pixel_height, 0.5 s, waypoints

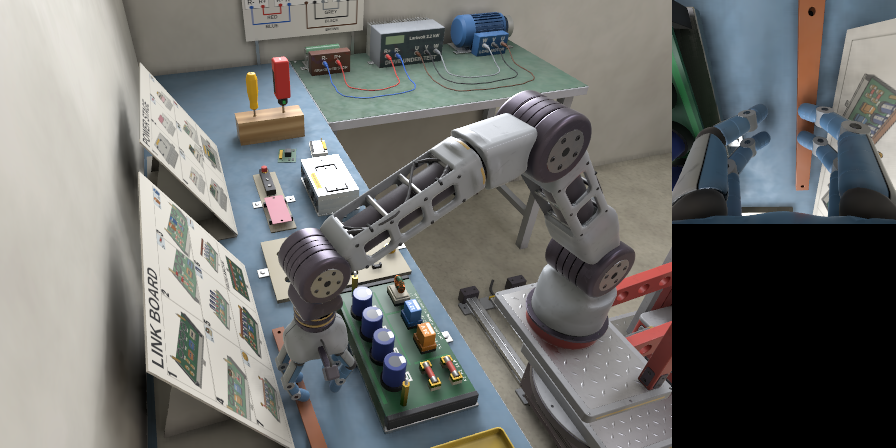R -33 704 487, -2 100 0, -94 -2 -34, 33, tips 19 -25 147, 18 24 146, -18 24 146, -18 -25 147. Base. Camera 715, 0 62 79, 100 0 0

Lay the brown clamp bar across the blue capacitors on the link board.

R315375029500475499467t500515494i500481491m500480491r500521490
